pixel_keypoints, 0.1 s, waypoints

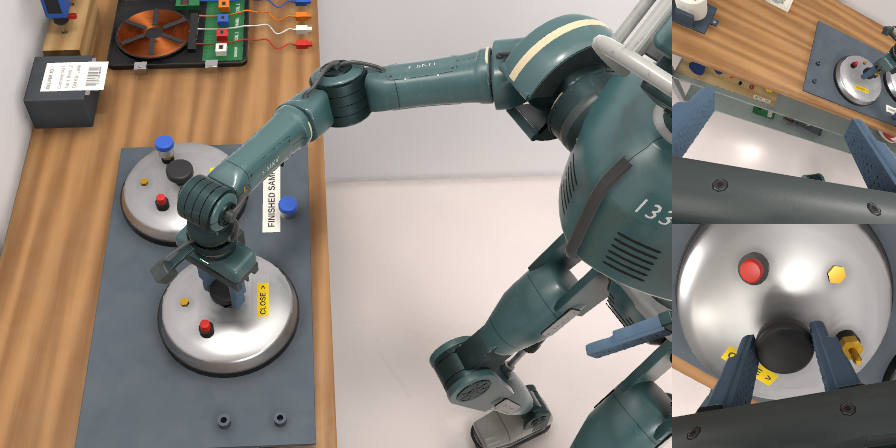R -168 100 1238, 0 61 79, -82 -45 35, 44. L 254 168 738, -74 39 55, -12 -88 46, 110. Base. Camera 1123, 0 -61 -80

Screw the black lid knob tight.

R379526500398614498378580501 L889721500 B500500500
